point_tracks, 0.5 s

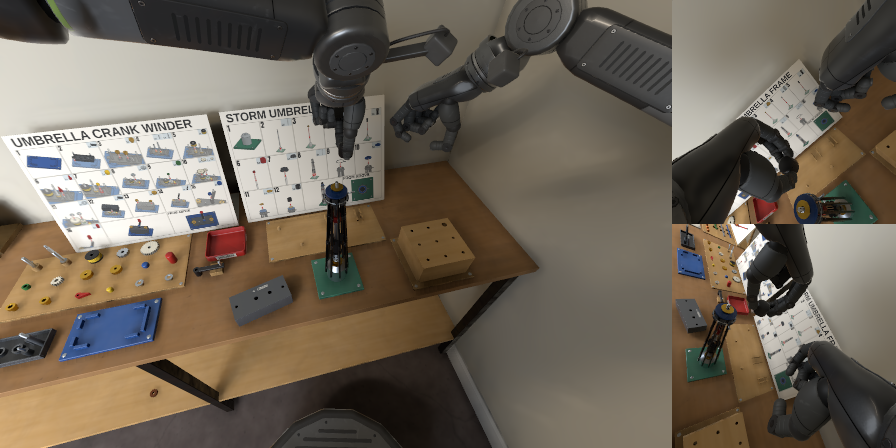R 152 -141 495, 0 67 74, -85 -39 35, 20, tips 17 22 107, 17 72 108, 7 44 74, -10 40 66, -22 39 60. L 17 -133 461, 1 66 75, 9 75 -65, 17, tips 15 -30 124, 24 -62 125, 6 -62 125, -10 -43 56, -22 -42 51. Base. Head 1 44. Camera 592, 0 -67 -74
0: (436.6, 75.2, 0.406)
1: (429.2, 149.1, 0.488)
2: (407.9, 142.7, 0.502)
3: (0.017, 0.022, 0.107)
4: (0.017, 0.072, 0.108)
5: (0.007, 0.044, 0.074)
6: (-0.010, 0.040, 0.066)
7: (-0.022, 0.039, 0.060)
10: (346.6, 68.2, 0.371)
11: (346.4, 151.2, 0.449)
12: (343.8, 139.0, 0.473)
13: (0.015, -0.030, 0.124)
14: (0.024, -0.062, 0.125)
15: (0.006, -0.062, 0.125)
16: (-0.010, -0.043, 0.056)
17: (-0.022, -0.042, 0.051)
base: (0.000, 0.000, 0.000)
head: (0.019, 0.766)

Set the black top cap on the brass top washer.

0: (436.6, 75.4, 0.406)
1: (429.2, 149.2, 0.488)
2: (407.9, 142.8, 0.503)
4: (0.017, 0.072, 0.107)
5: (0.007, 0.044, 0.073)
7: (-0.021, 0.039, 0.060)
10: (336.0, 92.2, 0.348)
11: (337.7, 172.7, 0.430)
12: (334.5, 164.4, 0.445)
13: (0.016, -0.041, 0.121)
14: (0.023, -0.057, 0.124)
15: (0.006, -0.058, 0.123)
17: (-0.021, -0.041, 0.052)
head: (0.017, 0.765)
